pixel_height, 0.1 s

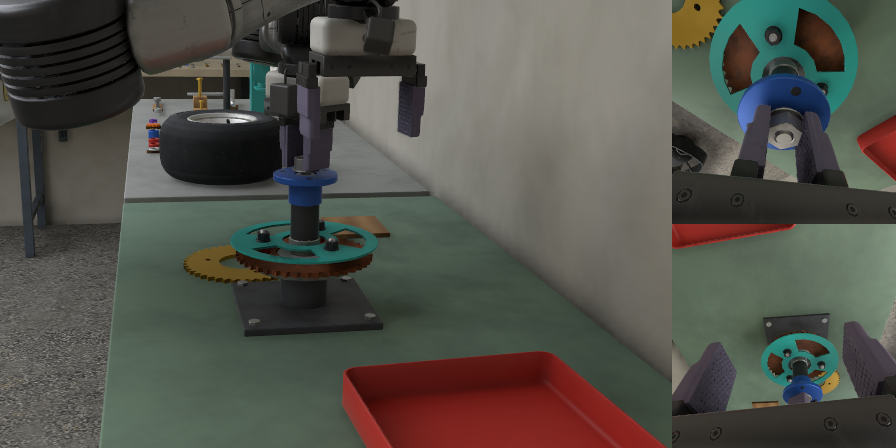R 28 146 907, 0 100 0, -96 0 -30, 94. L -31 220 1098, 0 100 0, 74 0 -67, 25. Base. Camera 418, 1 27 96, 100 -3 0

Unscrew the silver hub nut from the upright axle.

L305157197500496500511 B500500500
